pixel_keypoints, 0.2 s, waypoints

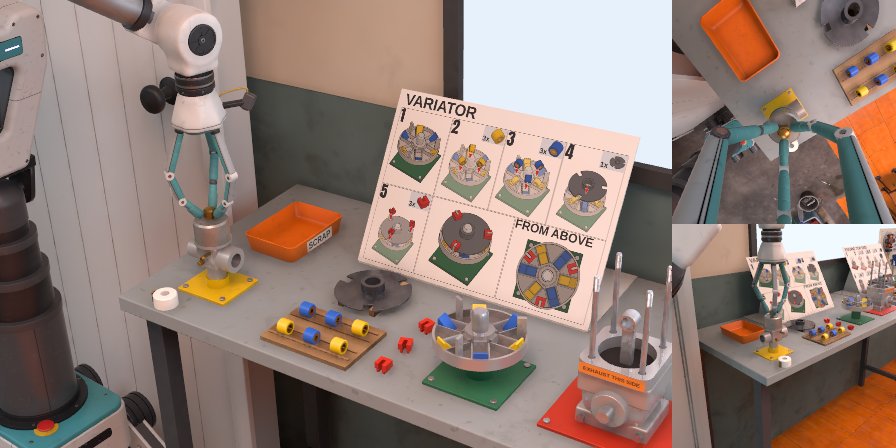R -203 -25 1794, 5 88 47, -16 47 -87, 21, tips 0 -17 199, 15 8 199, -14 8 200. Camera 952, -5 -88 -47

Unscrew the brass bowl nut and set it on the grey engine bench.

R366374501376468500371483502t500501500i499500500m502499500
